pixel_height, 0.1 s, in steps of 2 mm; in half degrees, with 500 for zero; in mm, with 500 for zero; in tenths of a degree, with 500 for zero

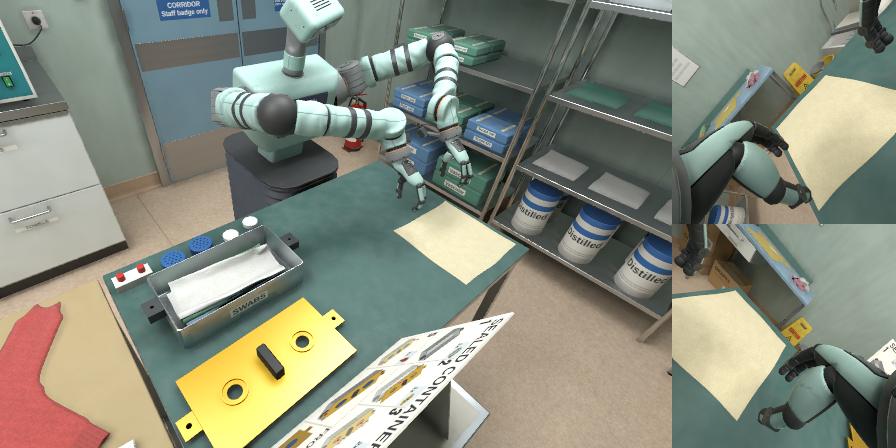R 230 559 768, 0 100 -1, 63 0 -77, 48, tips 13 9 104, 18 70 105, 4 70 105. L 380 559 892, 0 100 -2, -63 1 77, 53, tips 13 -7 105, 18 -72 105, 3 -72 105. Base. Camera 1517, 4 65 76, 100 -6 0

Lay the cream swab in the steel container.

R411207467500500498501t500500500i500500500m500500500 L454184467500500500500t500500500i500500500m500500500 B500500500
